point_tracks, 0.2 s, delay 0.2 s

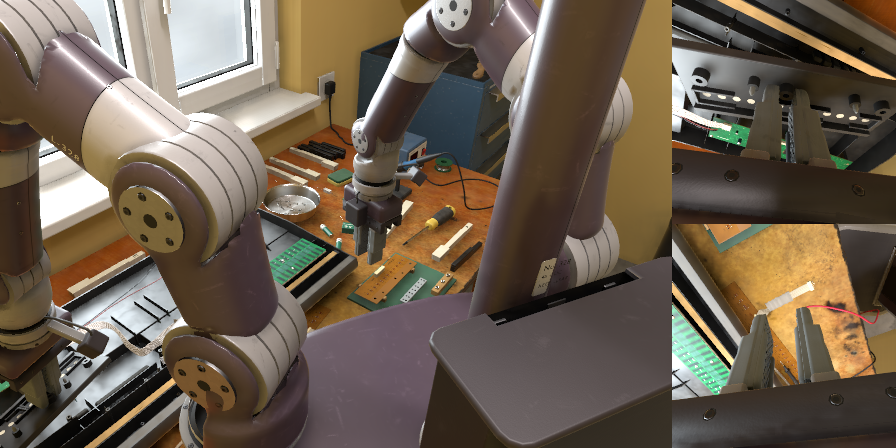R 57 49 962, -3 82 57, 64 45 -62, 23. L -387 220 721, -16 78 61, -38 52 -77, 11. Base. Camera 1553, 4 -82 -57
0: (372.1, 192.3, 0.894)
1: (359.6, 244.8, 0.975)
2: (375.8, 256.5, 0.949)
10: (25.3, 329.7, 0.648)
11: (32.7, 398.9, 0.709)
12: (51.5, 381.0, 0.733)
base: (0.000, 0.000, 0.000)

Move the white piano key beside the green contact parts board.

0: (371.9, 192.4, 0.893)
1: (359.3, 245.0, 0.974)
2: (375.6, 256.7, 0.948)
10: (24.5, 330.2, 0.647)
11: (35.2, 396.2, 0.712)
12: (47.5, 384.5, 0.728)
base: (0.006, -0.024, 0.013)
